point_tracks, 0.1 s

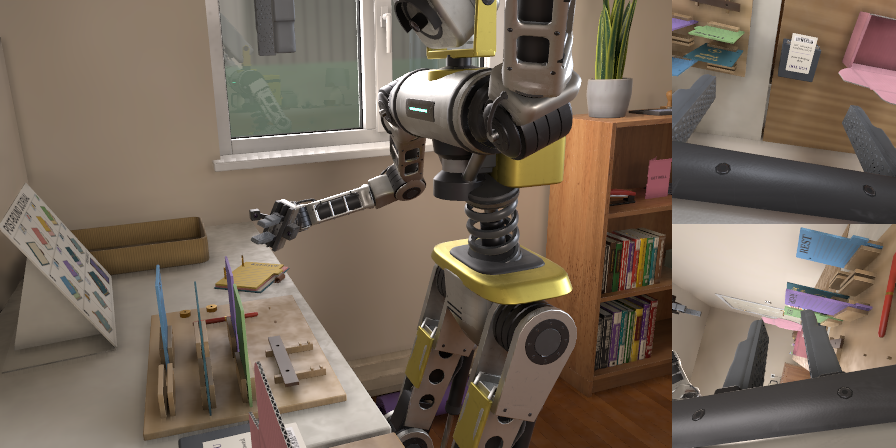R -165 17 1248, -33 15 -93, -39 88 28, 30. L -66 -196 618, 4 96 27, 26 25 -93, 110. Base. Camera 504, -4 -96 -27
0: (282.4, 222.7, 1.360)
1: (263.6, 220.9, 1.241)
2: (255.6, 240.7, 1.255)
10: (265.7, -80.7, 0.585)
11: (284.3, 39.1, 0.557)
12: (265.3, 44.3, 0.679)
base: (0.000, 0.000, 0.000)

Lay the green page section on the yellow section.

0: (272.5, 220.4, 1.302)
1: (263.8, 220.6, 1.180)
2: (252.3, 240.3, 1.191)
10: (265.6, -80.7, 0.585)
11: (284.3, 39.2, 0.557)
12: (265.3, 44.3, 0.679)
